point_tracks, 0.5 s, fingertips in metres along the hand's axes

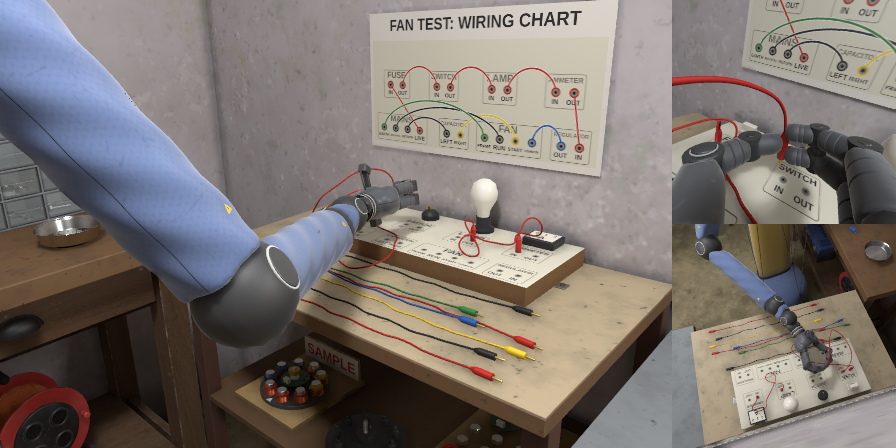R 138 -75 1367, 44 -22 87, 88 -8 -47, 2, tips 0 -13 159, 15 11 159, -15 11 160. Base. Camera 496, -4 -95 -32
0: (374.8, 200.4, 1.263)
1: (390.1, 191.4, 1.372)
2: (398.8, 190.4, 1.362)
3 thumb: (0.000, -0.013, 0.159)
4 index: (0.015, 0.011, 0.159)
5 middle: (-0.015, 0.011, 0.160)
base: (0.000, 0.000, 0.000)

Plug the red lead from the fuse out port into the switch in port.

0: (378.5, 210.2, 1.288)
1: (402.1, 200.5, 1.387)
2: (409.5, 201.6, 1.376)
3 thumb: (0.000, 0.003, 0.148)
4 index: (0.015, -0.001, 0.153)
5 middle: (-0.015, -0.003, 0.152)
